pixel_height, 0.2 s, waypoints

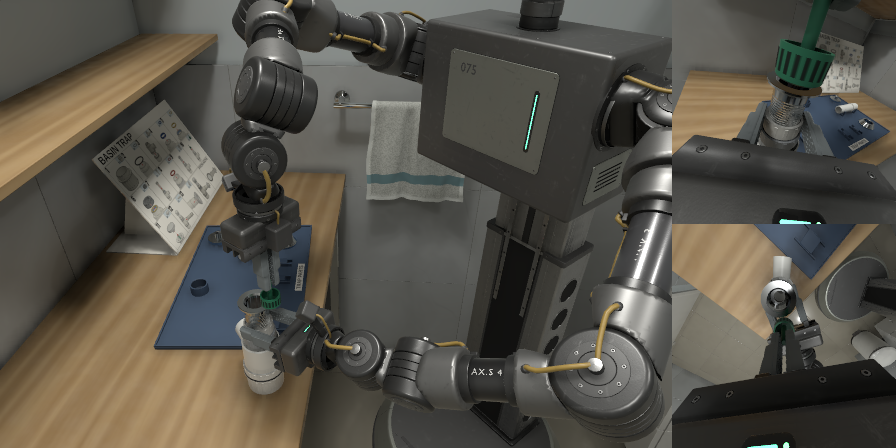R -111 467 573, 0 100 0, 64 0 77, 7. L -140 581 597, -84 14 53, 53 -1 85, 47. Base. Camera 729, -1 54 84, 100 2 0

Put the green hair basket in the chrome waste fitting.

R257274257500500500498 L258322148500500500490 B500500500
